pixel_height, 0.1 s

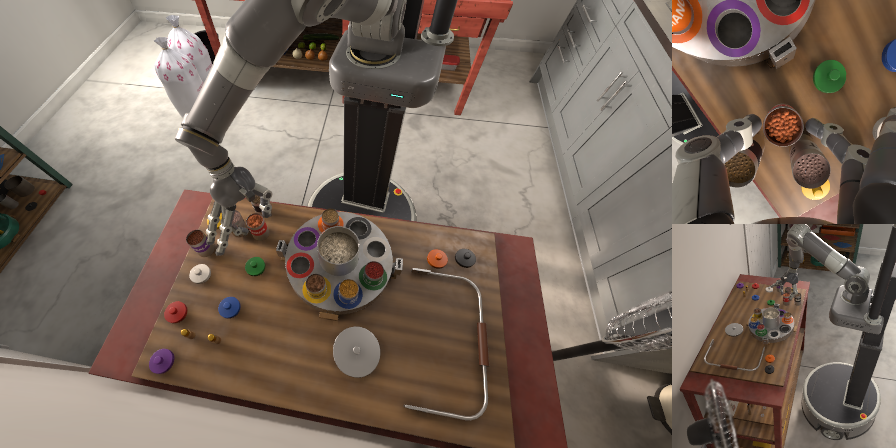R -246 742 443, 22 95 -22, -71 0 -71, 57, tips 0 -42 176, 30 124 157, 0 39 178, -30 124 157. Base. Camera 834, -1 87 50, 100 2 0

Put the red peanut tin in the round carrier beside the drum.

R253219092500500500483t500512500i500501500m500489500r500500500 B500500500
